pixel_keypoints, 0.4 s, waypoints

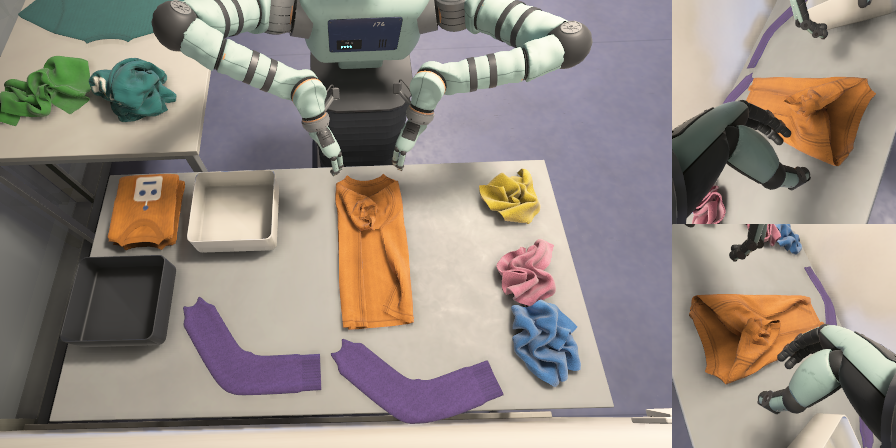R -14 -163 1058, -3 34 94, 49 83 -28, 42, tips 13 12 104, 18 67 105, 3 67 105. L 172 -177 1059, 8 33 94, 43 -86 27, 42, tips 13 -12 104, 18 -67 106, 3 -67 106. Base. Camera 1797, -3 -42 -91

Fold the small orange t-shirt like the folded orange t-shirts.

R500376536496403530504427529t500500500i500500500m500500500 L566370534564397529557422528t499500500i500501500m500501500 B500500500
